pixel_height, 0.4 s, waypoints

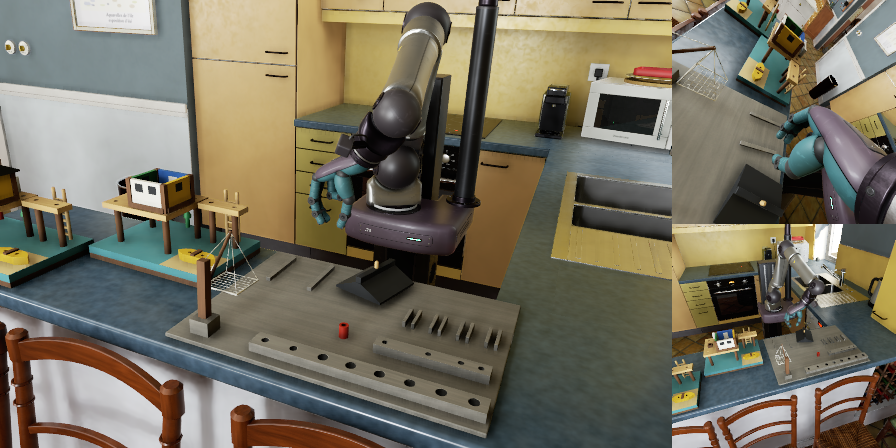R 4 350 924, 1 100 3, -79 -1 61, 25, tips 14 27 124, 23 67 125, 6 67 126, -10 40 66, -21 39 60. Base. Camera 496, 1 36 93, 100 -3 0

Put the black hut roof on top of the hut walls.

R378248093498506501501t500500500i500500500m500500500r500500500l500500500 B500500500
